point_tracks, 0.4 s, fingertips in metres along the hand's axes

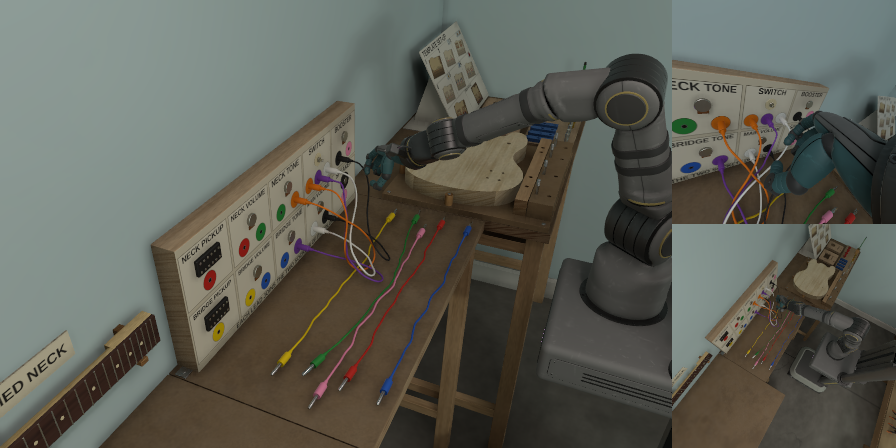R 67 -90 1222, -52 72 46, -24 -64 73, 16, tips 14 20 91, 14 59 92, 5 36 62. Base. Camera 797, -2 -84 -53
0: (400.0, 134.2, 1.166)
1: (369.6, 184.9, 1.209)
2: (364.8, 174.9, 1.235)
3 thumb: (0.014, 0.020, 0.091)
4 index: (0.014, 0.059, 0.092)
5 middle: (0.005, 0.036, 0.062)
base: (0.000, 0.000, 0.000)

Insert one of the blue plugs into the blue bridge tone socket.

0: (397.4, 135.2, 1.167)
1: (367.4, 186.0, 1.210)
2: (362.7, 176.0, 1.235)
3 thumb: (0.013, 0.020, 0.091)
base: (0.002, 0.001, 0.000)
